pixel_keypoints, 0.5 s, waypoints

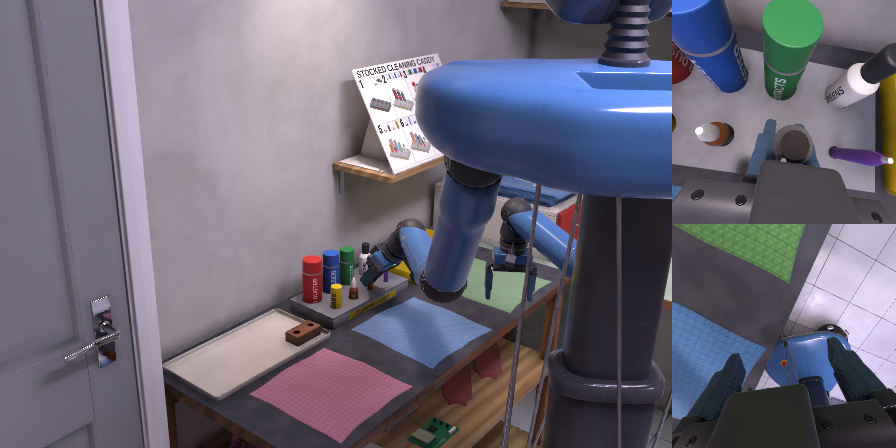R 444 180 1885, 0 93 36, 99 4 -10, 94. L 91 152 2029, -46 58 67, 67 -27 69, 19. Base. Camera 938, 0 -93 -36

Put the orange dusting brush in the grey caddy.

R674539500 L553548501538579504525590498 B500500500
